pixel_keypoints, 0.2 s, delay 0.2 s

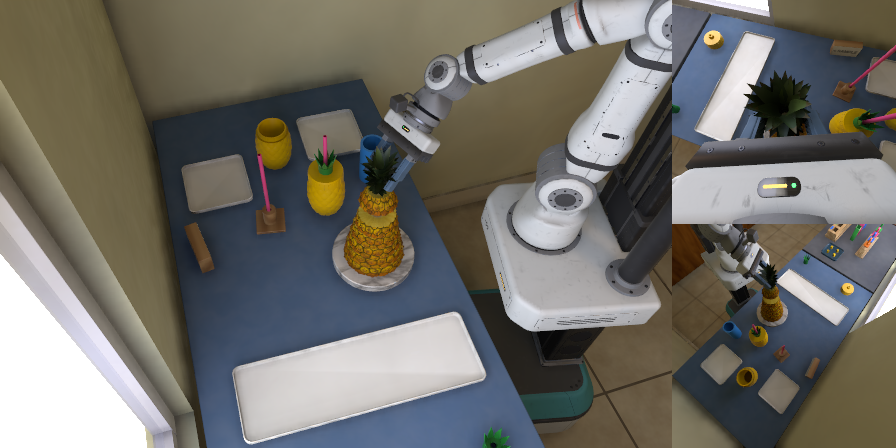R 87 -93 1153, -53 78 34, -63 -63 46, 49. Camera 1162, 0 -59 -81

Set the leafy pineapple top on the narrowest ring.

R577360511553449512533421509
